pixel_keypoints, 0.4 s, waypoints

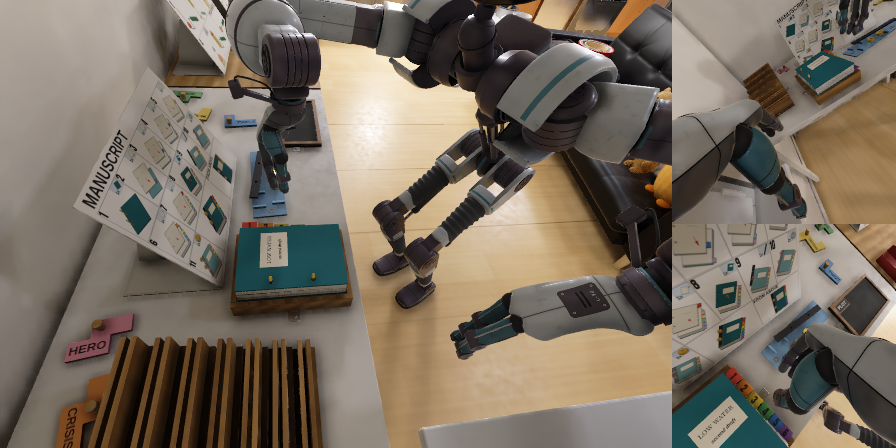R -124 -92 693, 9 94 34, -43 -27 86, 31, tips 21 33 153, 30 84 154, 6 84 155. L 260 171 482, -9 63 77, 99 -4 14, 119, tips 22 14 152, 30 -130 154, 6 -130 154. Base. Camera 614, 8 -63 -77

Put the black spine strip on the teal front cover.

R417337496439419543426413523t500500500i500500500m500500500 L715613500708659500625671500 B500500500
